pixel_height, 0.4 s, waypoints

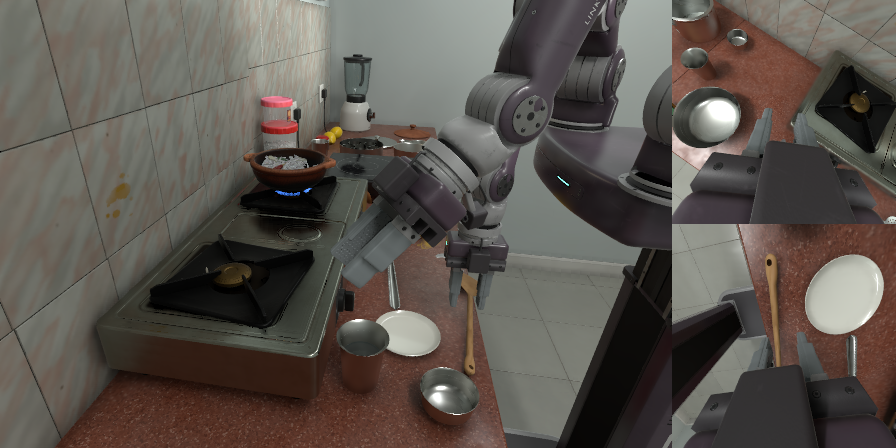R 245 438 590, 1 100 -6, -99 1 15, 37. L 22 230 373, -68 71 -18, -26 -1 97, 34. Base. Camera 511, 1 44 90, 100 -2 0

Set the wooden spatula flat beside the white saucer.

R469324015507516501493 L351261281500500500499 B500500500
